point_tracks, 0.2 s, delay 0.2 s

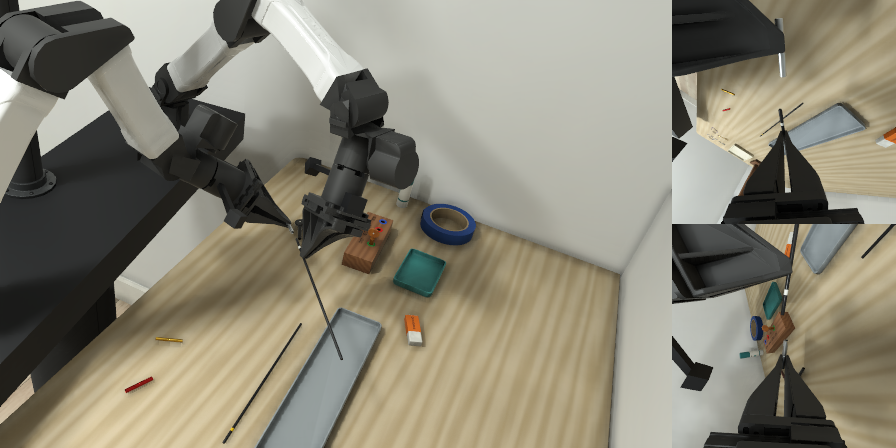R -89 -4 1044, 73 37 58, -61 73 30, 5. L -47 42 965, -34 93 10, 81 24 53, 3. Camera 730, 16 -80 -59
0: (224.2, 192.5, 0.975)
1: (287.2, 215.0, 1.040)
2: (278.7, 225.8, 1.048)
10: (330.8, 177.8, 0.952)
11: (310.9, 251.2, 0.971)
12: (298.8, 248.1, 0.959)

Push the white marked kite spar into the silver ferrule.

0: (226.4, 193.7, 0.979)
1: (288.2, 217.2, 1.045)
2: (281.3, 225.8, 1.051)
10: (330.8, 175.9, 0.953)
11: (310.4, 249.2, 0.970)
12: (299.7, 246.5, 0.959)
